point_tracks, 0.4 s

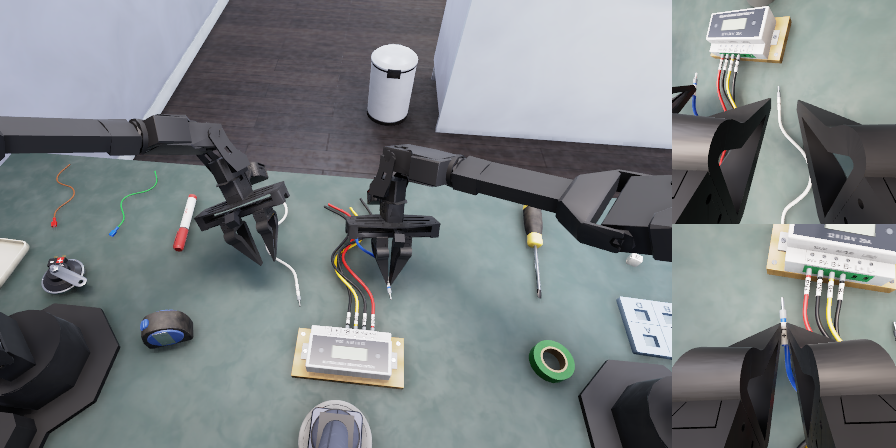R 90 91 646, -3 95 32, -99 1 -12, 4. L -116 52 622, 36 87 33, -92 29 25, 24. Camera 627, 1 -60 -80
0: (392.8, 208.8, 0.607)
1: (394.2, 275.7, 0.647)
2: (380.3, 276.1, 0.644)
10: (231.9, 188.7, 0.582)
11: (253.4, 257.8, 0.627)
12: (276.6, 250.6, 0.616)

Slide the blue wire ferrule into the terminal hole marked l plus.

0: (356.9, 216.5, 0.611)
1: (351.9, 282.7, 0.651)
2: (340.3, 281.3, 0.649)
10: (232.1, 188.7, 0.583)
11: (253.4, 257.8, 0.627)
12: (276.7, 250.6, 0.617)
